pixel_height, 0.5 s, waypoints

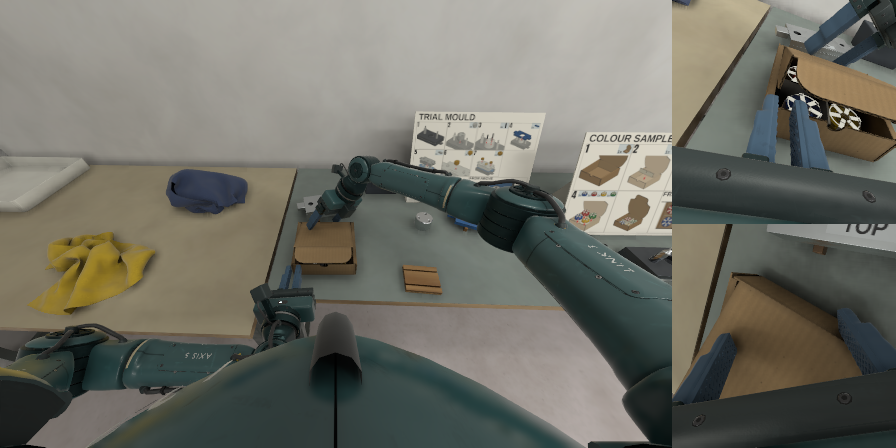R -35 468 462, -49 87 4, 72 38 59, 90. L -100 455 286, -1 24 97, 100 -8 3, 12. Base. Head 0 46. Camera 536, 0 72 70, 100 0 0

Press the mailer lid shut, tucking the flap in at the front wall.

R323221067500500500499 L298278084468504497498 B500500500
